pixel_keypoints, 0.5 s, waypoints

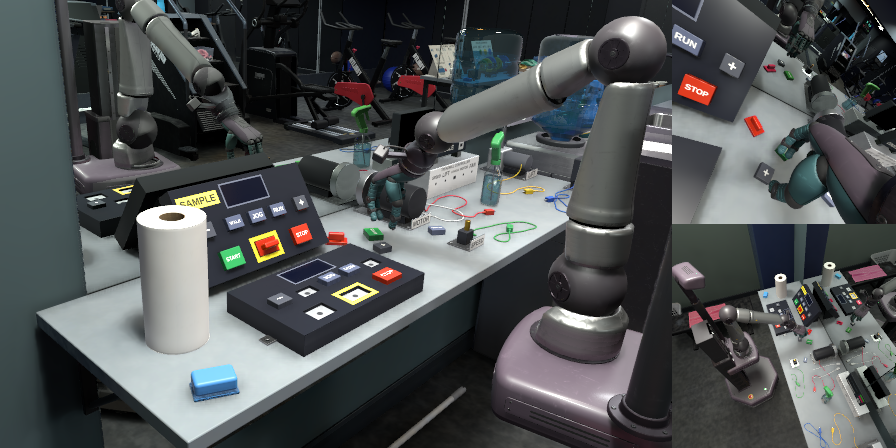R 102 -11 1254, -5 93 36, -51 -33 79, 40, tips 15 20 124, 24 74 125, 7 75 125, -10 40 66, -21 40 59. Base. Camera 514, 5 -93 -36

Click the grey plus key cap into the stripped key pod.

R551436514555524512537507515t500500500i500501500m500500500r500500500l500500499 B500500500
